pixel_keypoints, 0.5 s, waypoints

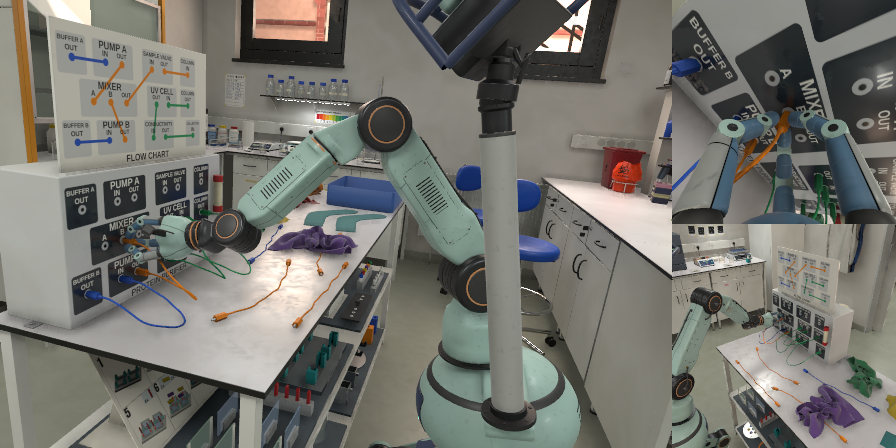R -429 38 936, -94 9 32, 14 -76 63, 12, tips 0 -15 148, 12 7 147, -11 6 148. Base. Camera 455, 8 -96 -25

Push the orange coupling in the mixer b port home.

R344517501293538496302511506t500530480i467481472m534480469 B500500500
